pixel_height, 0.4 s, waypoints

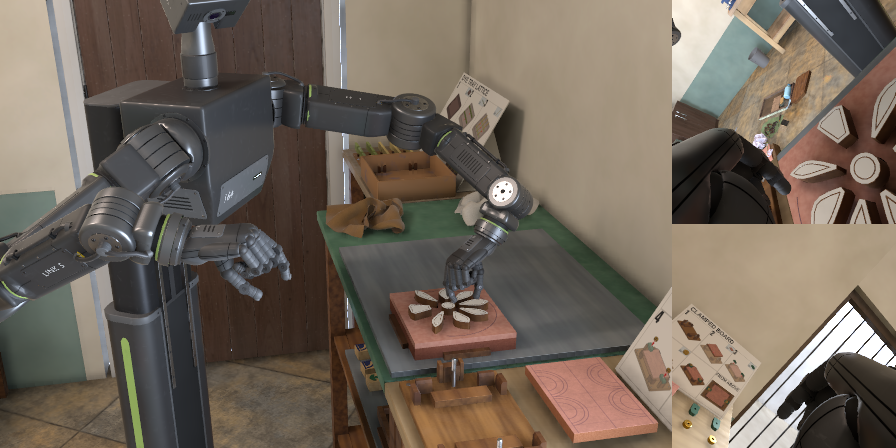R -97 443 907, 57 82 0, 82 -57 -1, 19, tips 12 17 104, 13 62 105, 5 36 62, -8 34 55, -18 33 50. L 223 701 1356, 5 98 -18, 95 0 31, 20, tips 12 -17 105, 13 -62 105, 5 -37 62, -9 -34 53, -18 -33 49. Base. Camera 811, -1 38 93, 100 3 0

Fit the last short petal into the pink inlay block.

R268281368500500500499t500500500i500500500m500500500l500500500 L481258153505415521500t500500500m500500501r500500502l501500501 B500500500
